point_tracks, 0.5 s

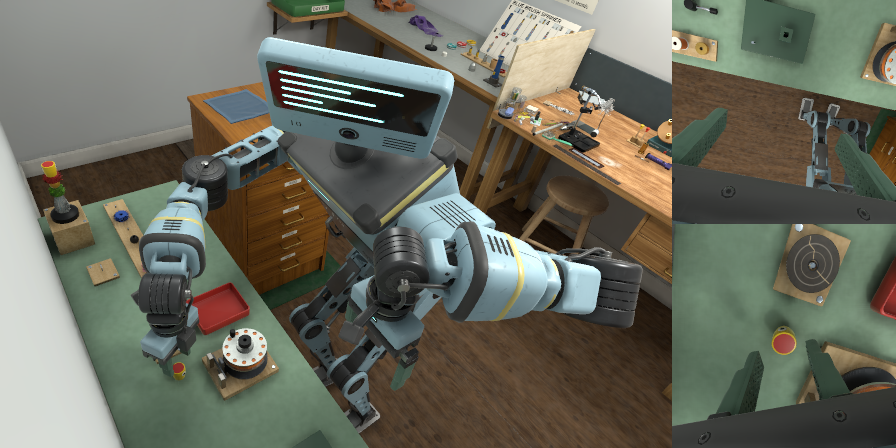R -323 276 972, -11 74 66, 38 -58 72, 44. L 60 204 763, -11 74 66, -57 -59 57, 110. Base. Camera 944, 11 -74 -66
0: (168.7, 323.0, 0.893)
1: (165.7, 371.4, 0.949)
2: (185.4, 346.6, 0.995)
10: (386.8, 303.6, 0.684)
11: (349.1, 322.3, 0.800)
12: (399.2, 383.3, 0.726)
base: (0.000, 0.000, 0.000)

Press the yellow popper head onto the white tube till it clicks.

0: (170.5, 334.4, 0.917)
1: (166.4, 380.5, 0.973)
2: (187.5, 356.8, 1.018)
10: (386.9, 303.7, 0.684)
11: (349.1, 322.3, 0.800)
12: (399.2, 383.3, 0.726)
